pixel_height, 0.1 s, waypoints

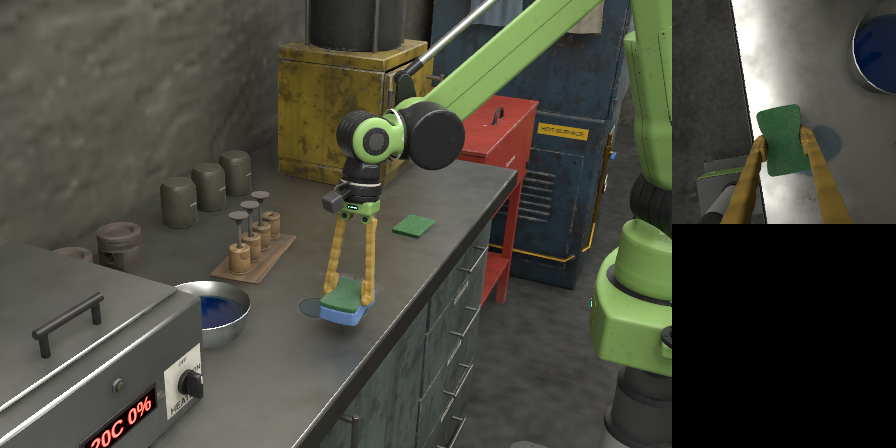R 39 576 1042, -7 98 -16, -92 0 40, 48. Camera 641, 1 40 92, 100 -3 0

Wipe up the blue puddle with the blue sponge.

R351297039500500500499
